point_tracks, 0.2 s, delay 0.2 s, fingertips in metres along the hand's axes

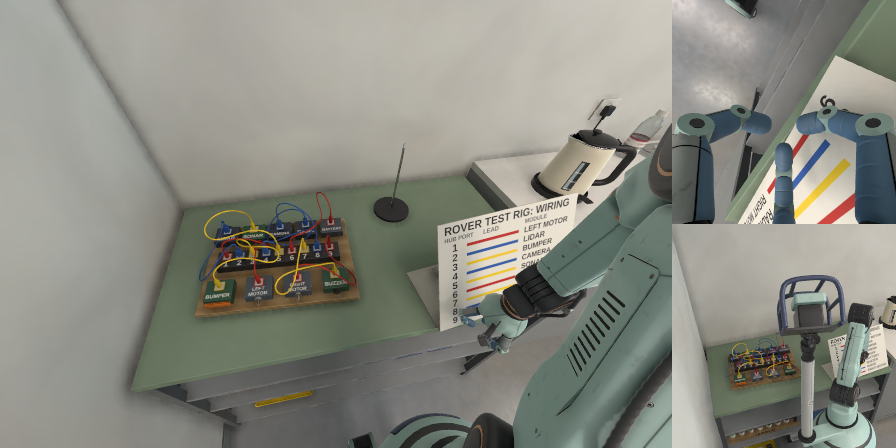R 362 262 651, -4 61 79, -18 -78 59, 27, tips 0 -22 133, 19 11 132, -19 11 132. Base. Camera 1554, 0 -68 -73
0: (505.1, 310.6, 0.556)
1: (483.3, 336.5, 0.637)
2: (473.8, 317.3, 0.665)
3 thumb: (0.000, -0.022, 0.133)
4 index: (0.019, 0.011, 0.132)
5 middle: (-0.019, 0.011, 0.132)
base: (0.000, 0.000, 0.000)

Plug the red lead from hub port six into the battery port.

0: (497.0, 309.8, 0.580)
1: (477.5, 334.8, 0.661)
2: (468.6, 316.4, 0.689)
